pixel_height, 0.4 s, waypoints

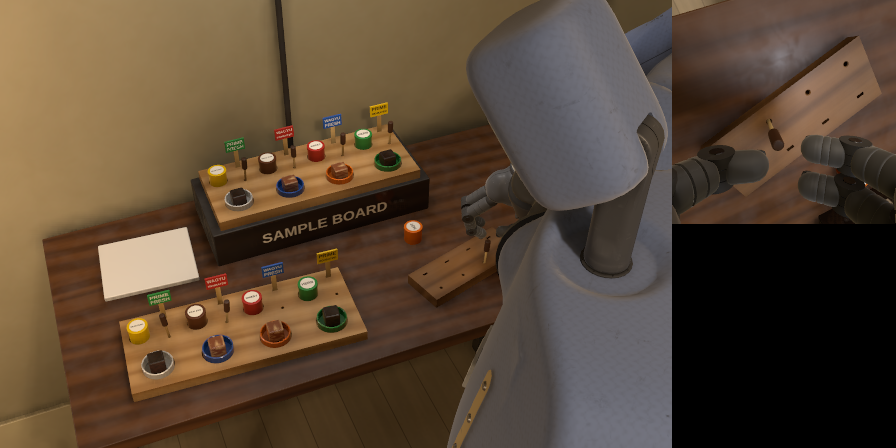R 270 1191 1302, -27 96 11, -96 -27 2, 22, tips 0 -23 158, 15 22 160, -15 22 160. Base. Camera 1298, -2 66 75, 100 4 0

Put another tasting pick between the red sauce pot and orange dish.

R487248061501499500501t500501500i500500500m500500500 B500500500
